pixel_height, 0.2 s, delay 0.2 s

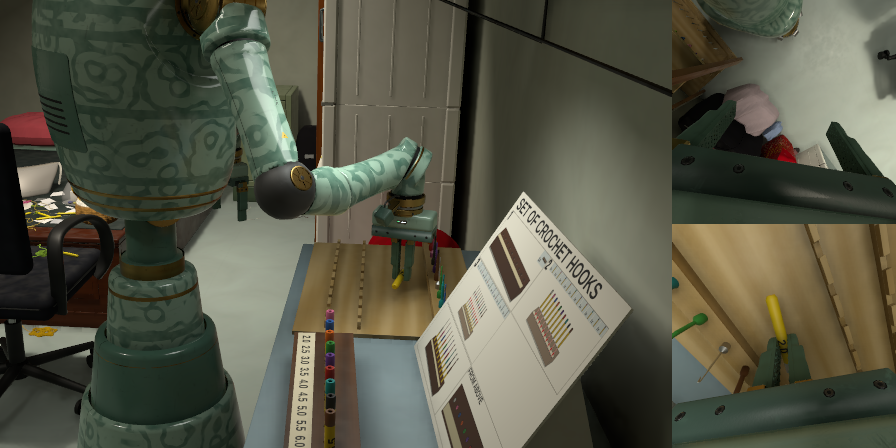R 134 520 1308, 0 100 1, -95 0 31, 10. L -247 546 1762, 0 100 0, -62 0 79, 110. Base. Camera 566, 1 31 95, 100 -2 0

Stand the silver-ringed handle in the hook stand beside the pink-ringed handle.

R395279046500471500490 L228209020 B500500500
